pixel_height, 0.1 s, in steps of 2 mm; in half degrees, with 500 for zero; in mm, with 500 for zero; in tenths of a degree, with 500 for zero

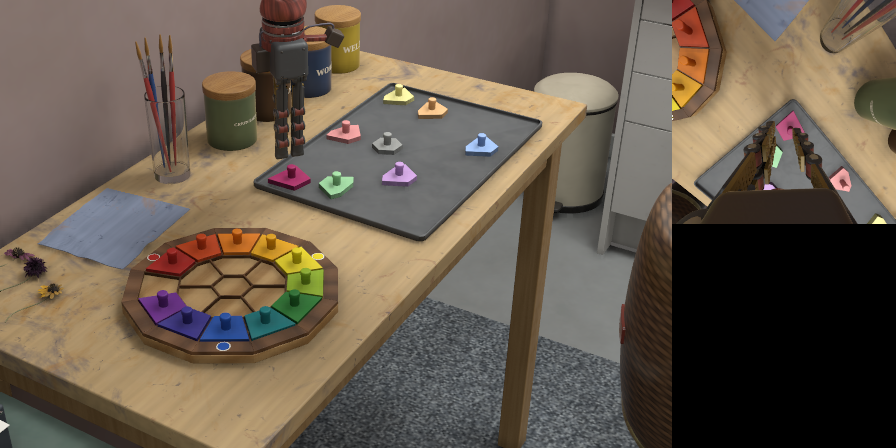R -84 781 1500, -1 100 0, -34 -1 94, 27. Base. Camera 1721, 0 53 85, 100 0 0

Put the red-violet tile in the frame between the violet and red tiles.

R289137468501501500500 B500500500
